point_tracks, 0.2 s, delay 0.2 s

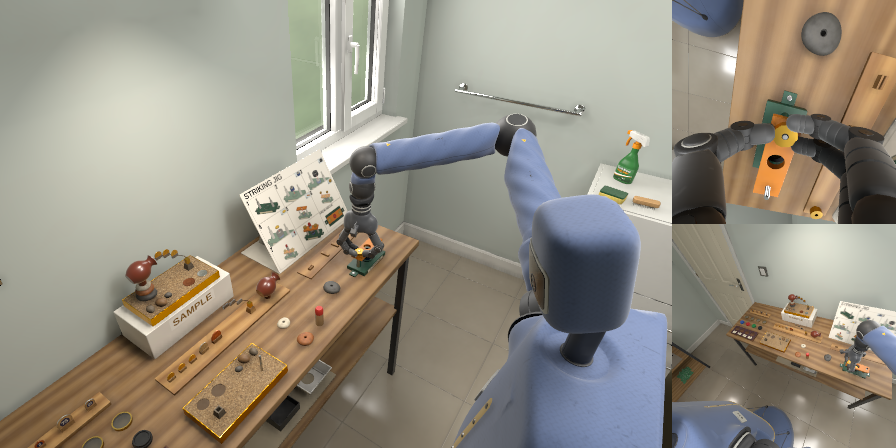R 79 102 1455, 0 81 58, -92 -23 32, 15, tips 0 -21 158, 15 12 158, -15 19 160. Base. Camera 995, 0 -82 -58
0: (359.6, 224.3, 1.386)
1: (363.2, 254.6, 1.450)
2: (353.6, 252.0, 1.461)
3: (0.000, -0.021, 0.158)
4: (0.015, 0.012, 0.158)
5: (-0.015, 0.019, 0.160)
base: (0.000, 0.000, 0.000)

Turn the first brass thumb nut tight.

0: (359.4, 223.2, 1.389)
1: (362.6, 253.8, 1.451)
2: (353.8, 250.8, 1.464)
3: (0.000, -0.023, 0.158)
5: (-0.015, 0.021, 0.160)
